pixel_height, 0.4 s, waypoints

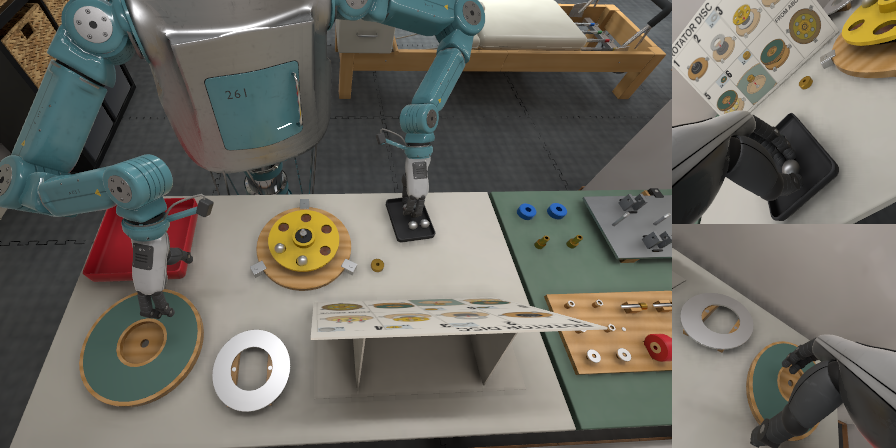R -276 602 263, 4 98 17, -21 18 -96, 86, tips 15 -4 124, 21 98 125, 4 98 125. L 212 710 539, 0 100 -1, -15 1 99, 20, tips 15 -28 125, 24 -62 126, 6 -64 126. Base. Camera 736, 3 83 56, 100 -3 0

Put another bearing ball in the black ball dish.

R176283134500500500499t500500500i500501500m500499500 L403198073500509500512t500506500i500491500m500494500 B500500500
